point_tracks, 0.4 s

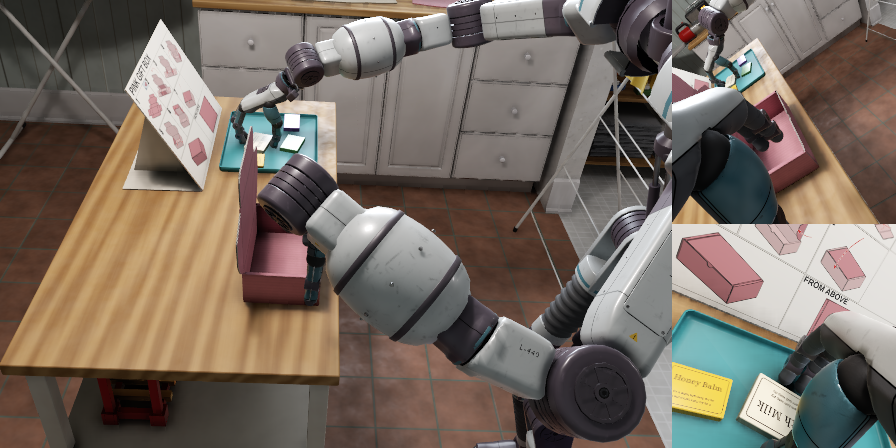R -208 -228 1770, -6 79 61, -97 -19 15, 65, tips 21 15 153, 29 100 154, 6 101 154. L -37 68 1097, -6 79 61, -4 61 -79, 119, tips 21 14 152, 30 -129 154, 6 -130 155. Base. Camera 1772, 6 -79 -61
0: (256.8, 97.4, 1.697)
1: (272.5, 140.7, 1.764)
2: (242.4, 135.3, 1.777)
3: (0.021, 0.015, 0.153)
4: (0.029, 0.100, 0.154)
5: (0.006, 0.101, 0.154)
10: (315.8, 205.4, 1.023)
11: (310.1, 292.6, 1.041)
12: (315.5, 237.5, 1.152)
13: (0.021, 0.014, 0.152)
14: (0.030, -0.129, 0.154)
15: (0.006, -0.130, 0.155)
base: (0.000, 0.000, 0.000)

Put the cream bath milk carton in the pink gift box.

0: (257.0, 99.3, 1.700)
1: (273.4, 142.4, 1.767)
2: (242.3, 137.1, 1.780)
3: (0.021, 0.014, 0.153)
4: (0.030, 0.102, 0.154)
10: (315.5, 205.7, 1.024)
11: (310.0, 292.9, 1.042)
12: (315.3, 237.8, 1.152)
14: (0.030, -0.130, 0.153)
15: (0.006, -0.131, 0.155)
